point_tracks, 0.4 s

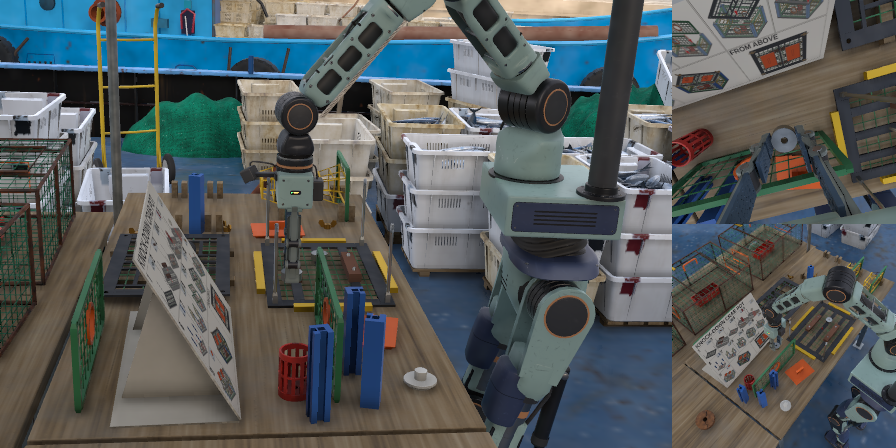R -81 77 1526, -5 95 30, -11 -31 95, 37. Base. Camera 681, 4 -95 -31
0: (292.5, 201.9, 1.489)
1: (291.3, 271.2, 1.499)
2: (289.6, 260.0, 1.552)
base: (0.000, 0.000, 0.000)

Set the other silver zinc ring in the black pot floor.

0: (297.9, 167.2, 1.572)
1: (296.9, 232.3, 1.587)
2: (295.4, 224.3, 1.632)
